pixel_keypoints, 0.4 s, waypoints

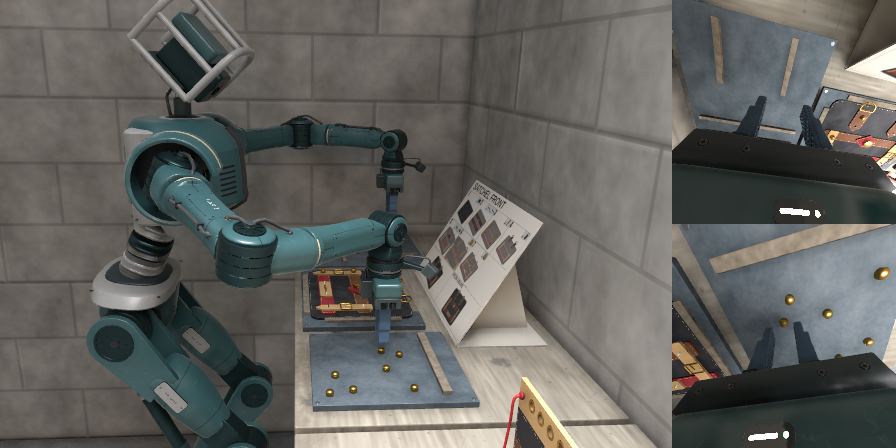R 89 209 1097, -1 96 28, 7 28 -96, 28. L 158 -30 1640, -2 96 26, 6 26 -96, 48. Base. Camera 539, 2 -96 -27

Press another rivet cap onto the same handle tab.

R547577501543655501547672501 L555422500555487500552479500 B500500500
